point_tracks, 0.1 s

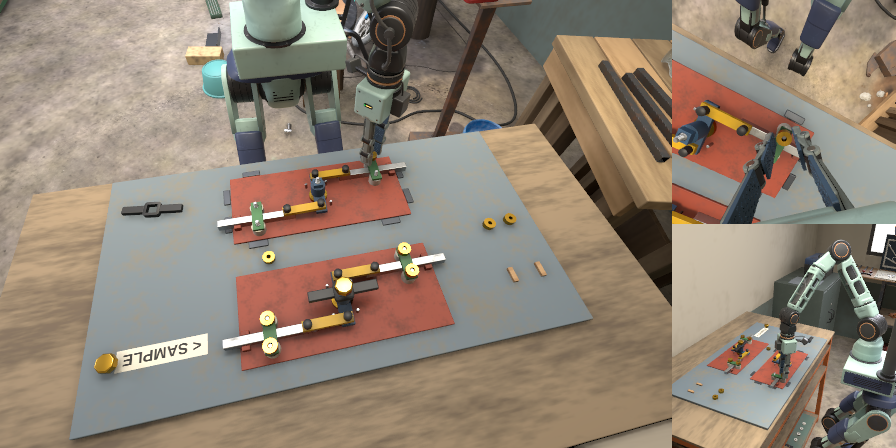R 81 -164 743, -3 52 85, 57 -69 44, 30. Base. Camera 615, 2 -52 -85
0: (378.5, 105.8, 0.641)
1: (365.0, 156.7, 0.732)
2: (376.8, 143.3, 0.754)
base: (0.000, 0.000, 0.000)

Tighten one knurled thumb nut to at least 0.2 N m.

0: (378.5, 105.8, 0.641)
1: (366.1, 153.8, 0.737)
2: (375.8, 146.0, 0.750)
